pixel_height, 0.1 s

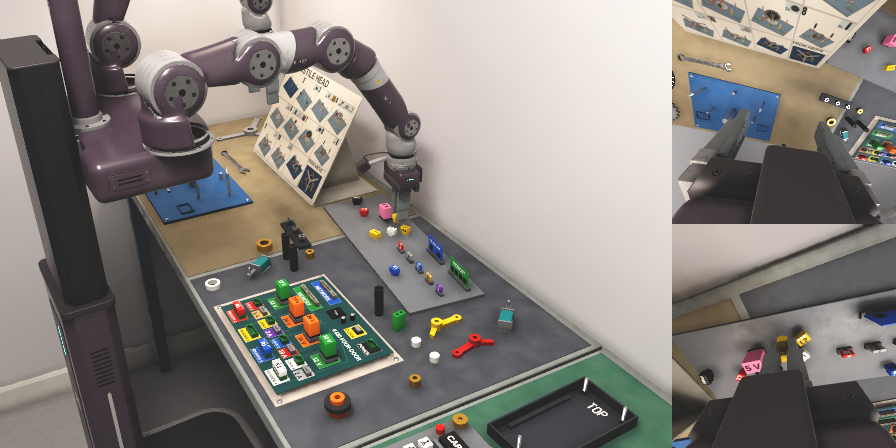R 127 796 1500, 0 100 1, 33 1 -94, 13. L -194 558 1689, 0 100 0, 51 0 -86, 94. Base. Camera 846, -1 48 88, 100 3 0

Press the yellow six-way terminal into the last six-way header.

R387207086500479500487 L262092289 B500500500
